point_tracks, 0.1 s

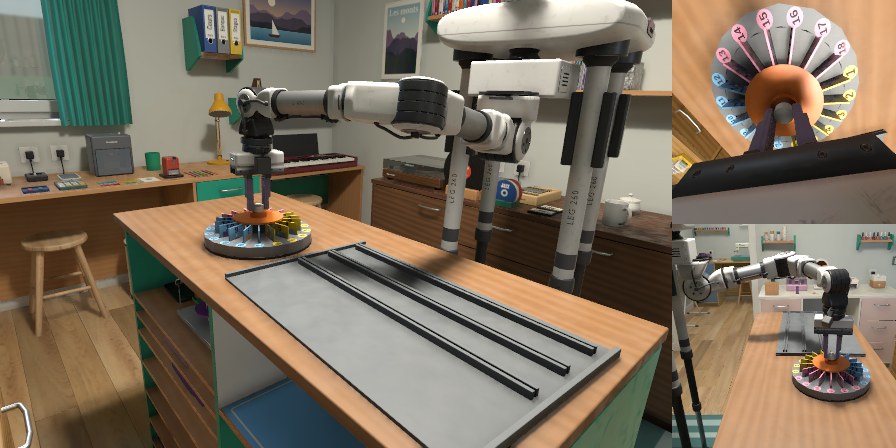R -179 -45 984, -3 96 29, 86 -12 49, 25. Base. Camera 336, 2 -96 -29
0: (255.9, 150.7, 0.949)
1: (247.5, 204.2, 0.973)
2: (266.1, 202.4, 0.995)
base: (0.000, 0.000, 0.000)

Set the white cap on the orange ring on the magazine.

0: (255.7, 150.2, 0.949)
1: (245.1, 204.1, 0.970)
2: (268.3, 201.7, 0.998)
